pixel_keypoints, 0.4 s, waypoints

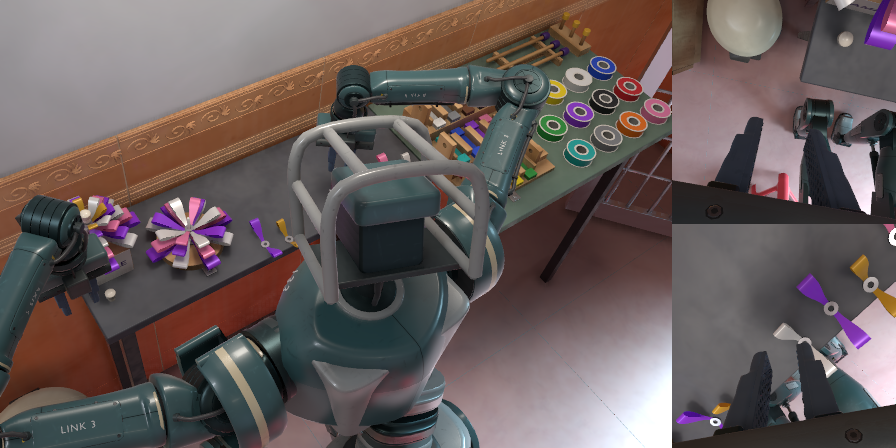R 7 -120 1430, -12 61 79, 99 6 10, 22. L -404 120 1110, -11 60 80, 82 -40 41, 35. Base. Camera 1943, 11 -60 -79

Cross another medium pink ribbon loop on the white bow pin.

R565337548545400543564397546 L230549500 B500500500
